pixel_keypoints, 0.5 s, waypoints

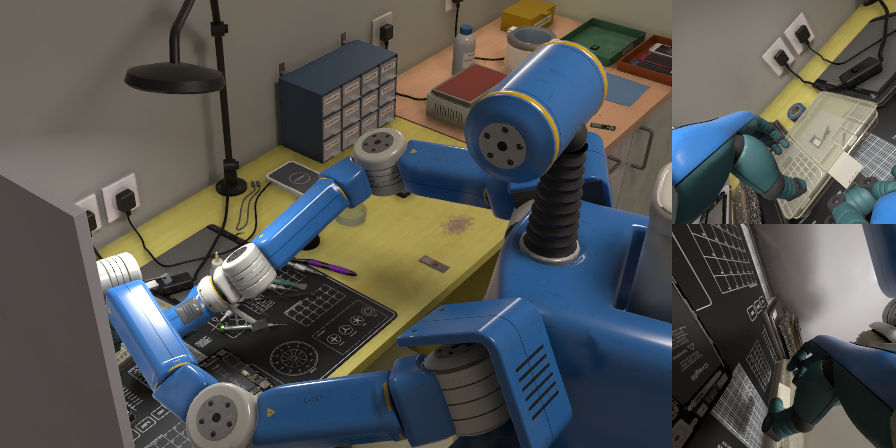R -311 216 1519, -53 51 68, -67 24 -70, 30, tips 16 16 107, 16 77 107, 6 44 74. L -400 192 1514, 0 81 58, 69 42 -59, 51, tips 15 -14 125, 21 -80 125, 4 -80 125. Base. Camera 1848, 0 -81 -59

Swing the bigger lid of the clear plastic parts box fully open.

R351619514328670504306669508t499500500i500500500m500500499 L261605512281695513265673507t504497500i500503500m501499501 B500500500
